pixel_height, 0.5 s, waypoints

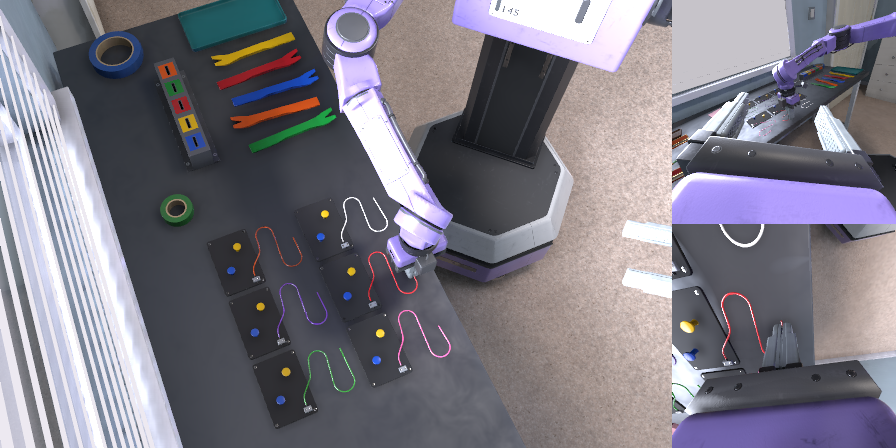R 138 1221 514, 0 100 0, 92 0 40, 0. L 441 966 430, -96 7 27, 27 33 91, 94. Camera 1233, 0 90 44, 100 0 0

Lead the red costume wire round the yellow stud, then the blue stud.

R410260031500500500499 L632252268
